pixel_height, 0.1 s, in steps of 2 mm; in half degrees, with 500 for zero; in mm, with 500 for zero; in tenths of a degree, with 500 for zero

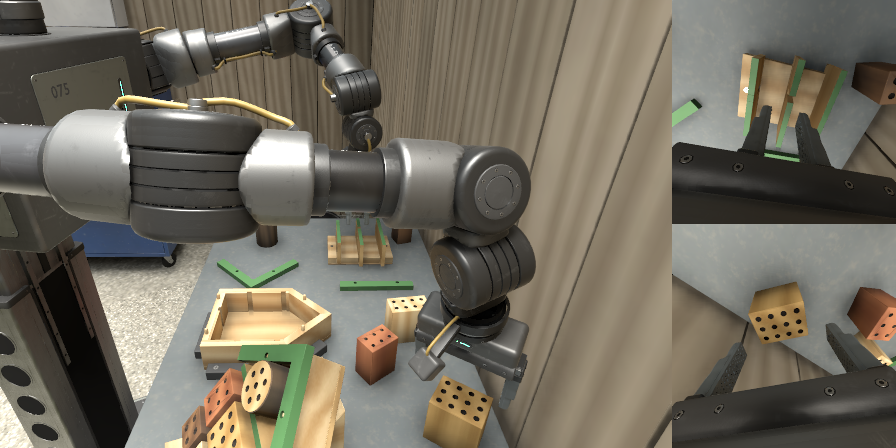R 170 425 368, 13 97 18, -84 1 55, 95. L 57 448 843, 0 100 0, 100 0 3, 30. Base. Camera 1392, 1 48 88, 100 -1 0

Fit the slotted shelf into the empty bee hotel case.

R462377484 L357218471 B500500500
